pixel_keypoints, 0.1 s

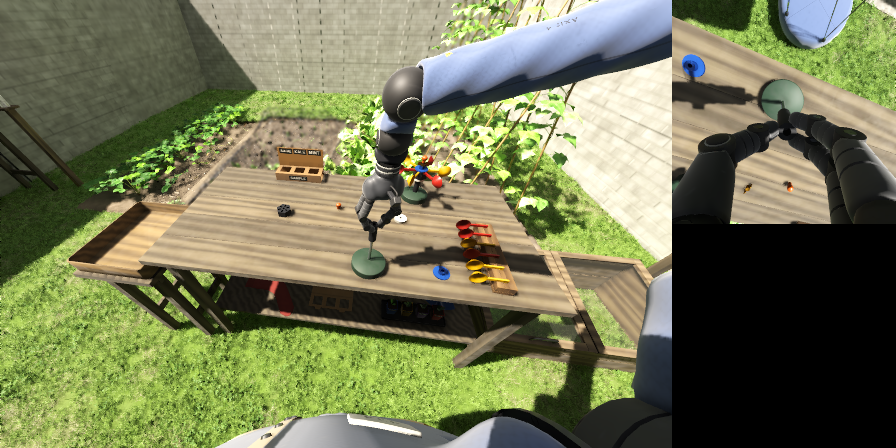R 121 -2 681, -3 71 70, -98 10 -14, 10, tips 0 -17 176, 15 16 178, -15 17 178. Base. Camera 1509, 0 -72 -70

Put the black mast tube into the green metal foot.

R543471558539514550534515552t500518492i500486495m500485494 B500500500
